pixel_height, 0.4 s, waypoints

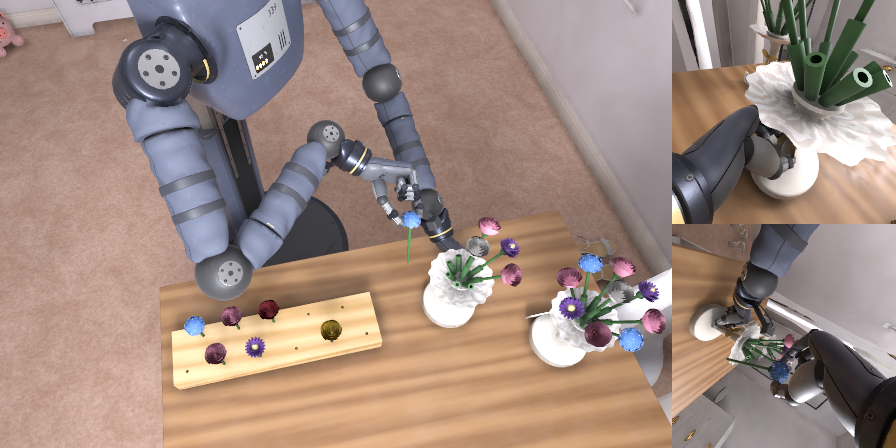R 135 807 486, 41 38 -83, 84 19 51, 19, tips 15 23 124, 15 69 125, 6 45 63, -10 43 56, -22 41 51. L 261 1053 417, -20 64 -74, -96 0 26, 10, tips 14 -28 124, 16 -60 125, 7 -46 62, -10 -43 56, -22 -42 51. Base. Camera 1095, -1 86 50, 100 1 0

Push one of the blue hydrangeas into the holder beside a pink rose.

R450198304488474504485t501507499i501492498m500499500r500500500l501499501 L452293043500500500490t505481494i503519493m500500500r500500500l501501501 B500500500
